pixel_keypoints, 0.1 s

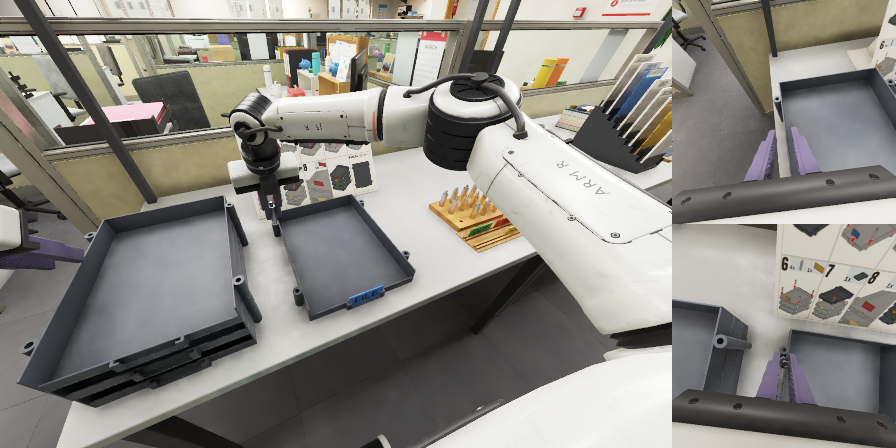R -160 -29 583, -12 53 84, 92 -25 29, 14. L -452 56 376, -23 26 94, 92 -25 29, 28. Base. Head -21 41. Camera 457, 0 -75 -66

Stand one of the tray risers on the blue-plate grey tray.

R430434503433484506440481499 L137531500 B500500500 E499500
